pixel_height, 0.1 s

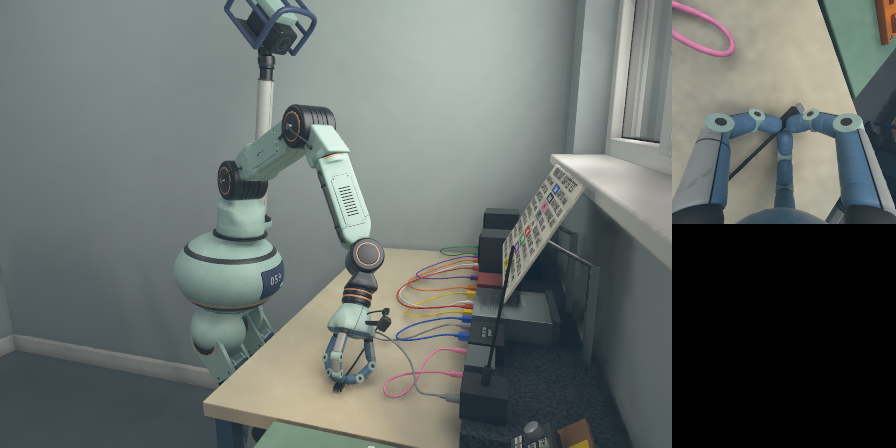R -2 481 791, -22 82 -54, -96 -28 -5, 8, tips 0 -12 133, 10 6 133, -10 7 133. Base. Camera 487, -1 21 98, 100 3 0

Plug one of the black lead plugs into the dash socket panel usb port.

R340383003500500500492t500505500i495497500m504496500 B500500500
